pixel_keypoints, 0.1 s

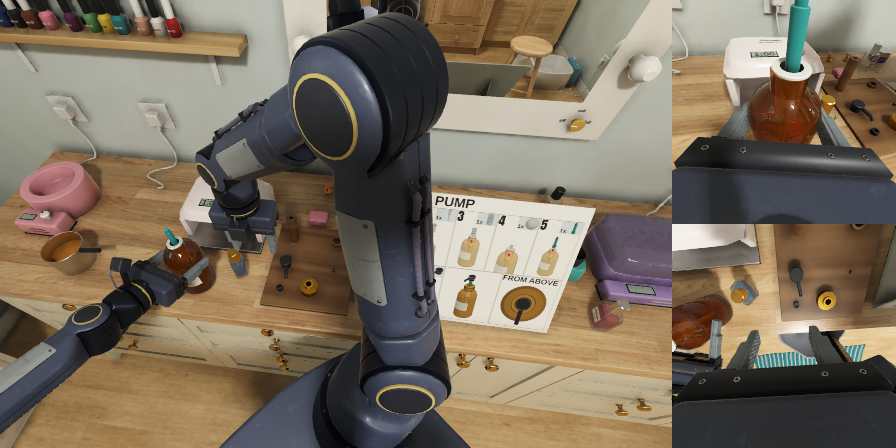R -164 43 673, -1 61 80, 99 9 -6, 64. L -338 75 754, 37 -49 79, 92 31 -23, 78. Base. Head -42 53. Camera 749, 0 -60 -80

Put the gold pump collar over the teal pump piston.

R432494542422548530461544542 L309598500368557501335538499 B500500500
